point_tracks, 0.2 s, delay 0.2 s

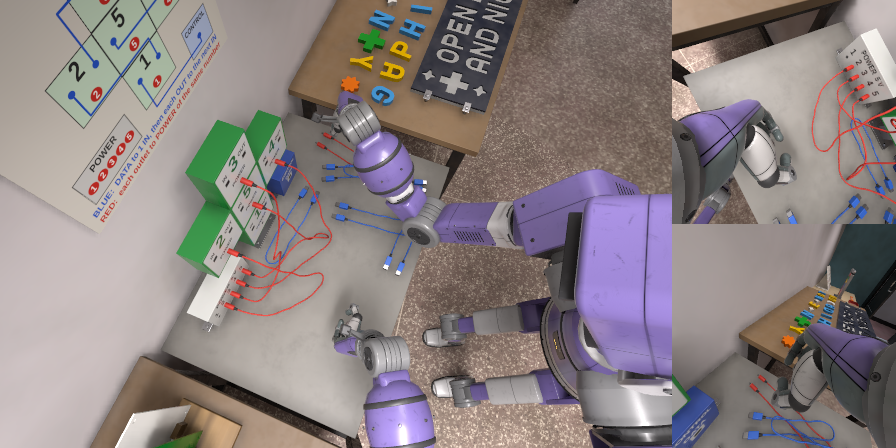R -1 -258 1021, -29 23 93, 22 -93 30, 12, tips 17 28 106, 18 66 108, 6 44 74, -10 40 66. L 22 212 947, -5 -54 84, 45 -76 -46, 12, tips 17 -28 107, 17 -66 108, 6 -44 74, -10 -40 66. Base. Camera 1094, -1 -36 -93
0: (349.8, 96.2, 0.910)
1: (333.0, 126.4, 1.016)
2: (335.8, 115.6, 1.026)
3: (0.017, 0.028, 0.106)
4: (0.018, 0.066, 0.108)
5: (0.006, 0.044, 0.074)
6: (-0.010, 0.040, 0.066)
10: (348.3, 354.8, 0.846)
11: (347.5, 308.6, 0.939)
12: (341.3, 317.6, 0.954)
13: (0.017, -0.028, 0.107)
14: (0.017, -0.066, 0.108)
15: (0.006, -0.044, 0.074)
16: (-0.010, -0.040, 0.066)
base: (0.000, 0.000, 0.000)

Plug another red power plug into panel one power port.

0: (345.5, 112.3, 1.004)
1: (326.8, 134.9, 1.109)
2: (331.2, 125.4, 1.119)
4: (0.017, 0.067, 0.108)
6: (-0.010, 0.040, 0.065)
10: (348.4, 354.9, 0.846)
11: (347.6, 308.8, 0.940)
12: (341.4, 317.8, 0.955)
13: (0.017, -0.027, 0.107)
14: (0.018, -0.066, 0.108)
